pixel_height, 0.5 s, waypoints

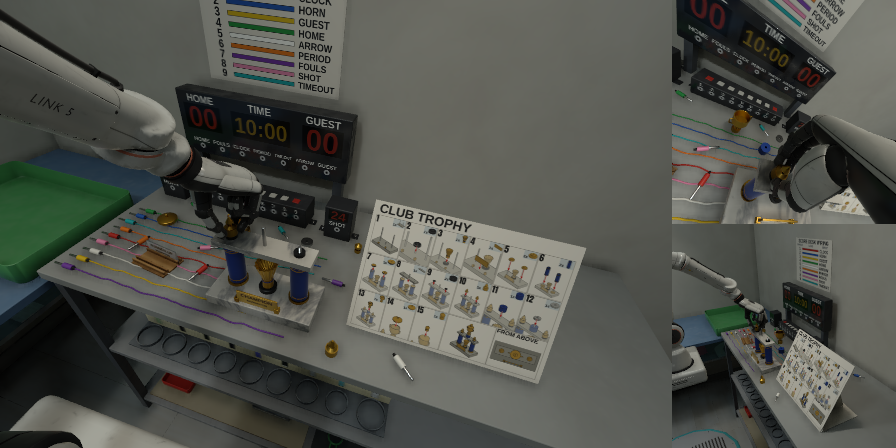R -193 432 514, 0 100 0, 58 0 82, 18, tips 22 48 176, 34 88 178, 9 87 178, -14 61 79, -31 59 72. Base. Camera 634, 5 62 78, 100 -8 0

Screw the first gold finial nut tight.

R229225201500580499486t499512496i499494498m499493498r500500500l501500500 B500500500
